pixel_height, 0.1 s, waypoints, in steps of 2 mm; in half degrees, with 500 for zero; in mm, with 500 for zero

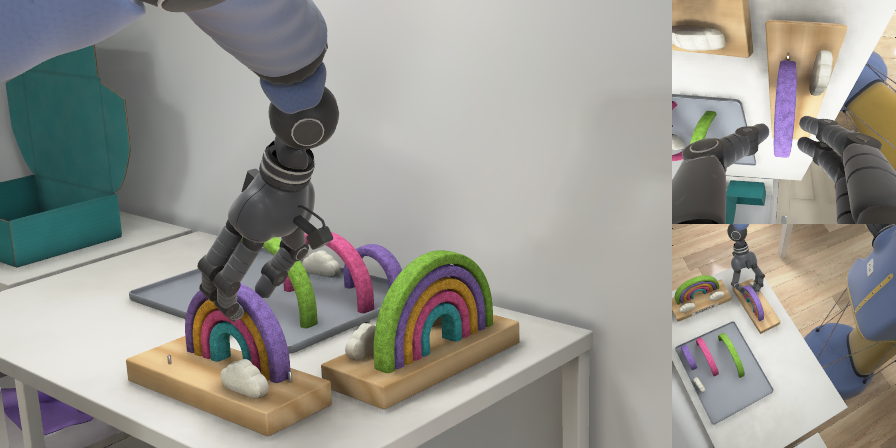R -135 452 1302, -33 88 34, -70 2 -72, 38, tips 0 -31 177, 15 29 178, -15 29 178. Camera 1389, -2 27 96, 100 6 0

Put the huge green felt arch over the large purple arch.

R256242495500500500501t500499500i500500500m500500500
